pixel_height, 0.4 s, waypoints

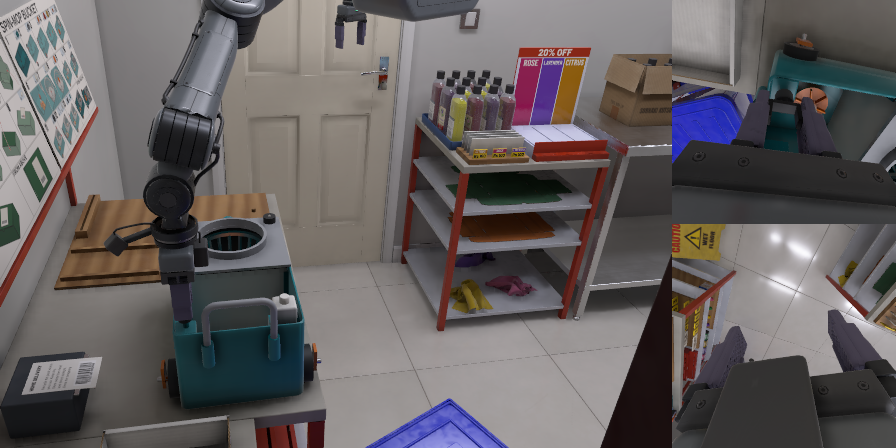R 64 407 2039, 0 100 0, 70 0 72, 94. L -227 580 772, 0 100 0, -21 0 98, 33. Base. Camera 795, 2 48 88, 100 -4 0

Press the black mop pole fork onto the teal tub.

R349042389 L183308206500500501488 B500500500
